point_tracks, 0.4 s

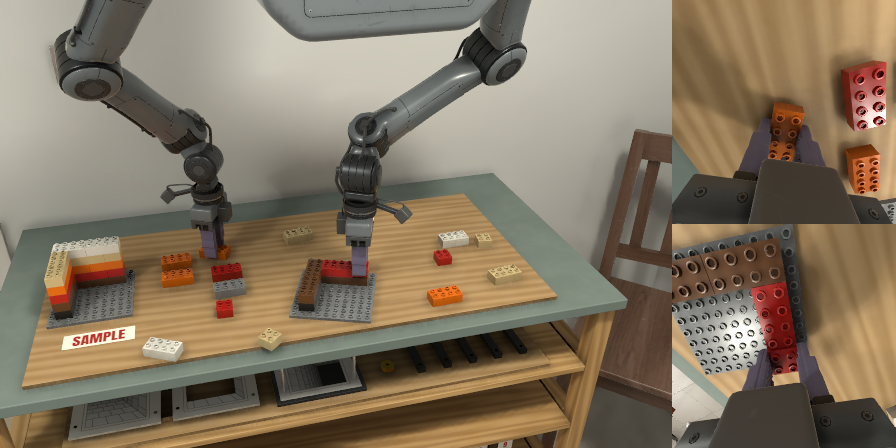R 50 83 1303, 1 86 50, 12 -50 86, 31. L -273 53 1419, 1 87 50, -22 49 -84, 31. Base. Camera 787, -1 -86 -50
0: (359.3, 212.5, 1.243)
1: (357.9, 270.1, 1.281)
2: (360.1, 256.6, 1.325)
10: (207.6, 199.4, 1.360)
11: (209.1, 252.6, 1.398)
12: (217.7, 240.9, 1.441)
base: (0.000, 0.000, 0.000)

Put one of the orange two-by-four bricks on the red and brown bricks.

0: (361.7, 216.9, 1.249)
1: (360.5, 269.8, 1.301)
2: (361.3, 264.4, 1.318)
10: (207.5, 199.3, 1.359)
11: (211.7, 248.8, 1.411)
12: (215.1, 244.1, 1.428)
